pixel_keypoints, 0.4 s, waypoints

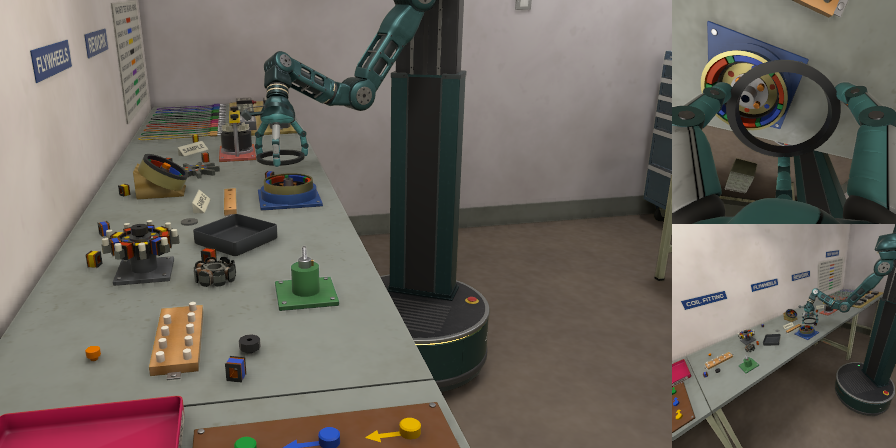R -155 -193 1790, 3 94 35, 5 -35 94, 128, tips 0 -72 153, 62 36 154, -62 36 154. Base. Camera 1321, -2 -94 -34

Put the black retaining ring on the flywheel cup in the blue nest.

R449344473453419476449400470t500510501i486492502m514492502
